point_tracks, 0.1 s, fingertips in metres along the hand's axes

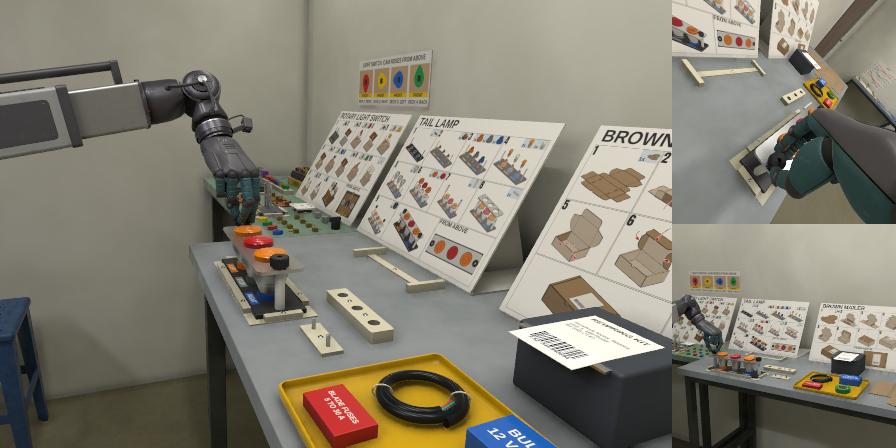R -166 -17 883, -2 97 24, 64 20 -74, 17, tips 14 31 122, 24 64 123, 6 63 123, -8 29 65, -17 31 57. Base. Camera 282, 3 -97 -23
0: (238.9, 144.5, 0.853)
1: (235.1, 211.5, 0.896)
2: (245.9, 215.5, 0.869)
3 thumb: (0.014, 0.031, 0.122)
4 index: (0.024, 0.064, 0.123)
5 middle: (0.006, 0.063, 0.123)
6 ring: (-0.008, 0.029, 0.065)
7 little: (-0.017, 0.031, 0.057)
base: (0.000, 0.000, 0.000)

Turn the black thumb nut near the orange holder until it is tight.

0: (239.8, 144.4, 0.854)
1: (240.6, 212.0, 0.894)
2: (241.2, 214.9, 0.872)
3 thumb: (0.017, 0.045, 0.118)
4 index: (0.023, 0.057, 0.121)
5 middle: (0.006, 0.056, 0.120)
6 ring: (-0.008, 0.029, 0.063)
